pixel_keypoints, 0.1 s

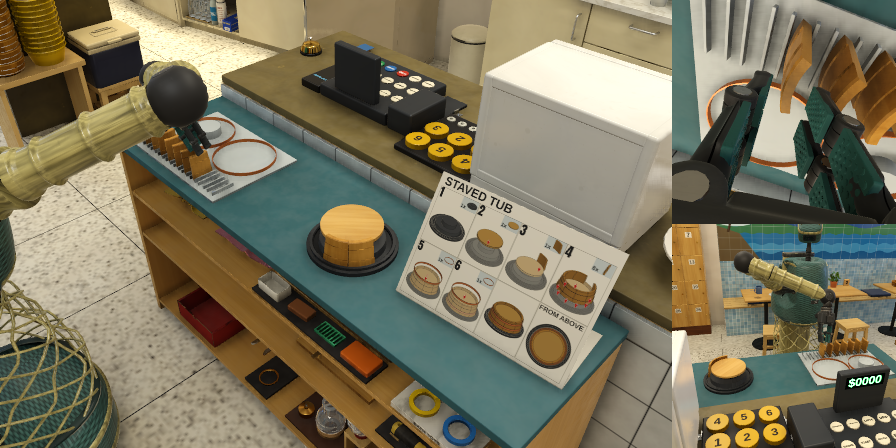R -394 -228 1797, 31 66 69, -68 -35 64, 31. Camera 1052, 0 -78 -62

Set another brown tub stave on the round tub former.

R343335504367386505359380502
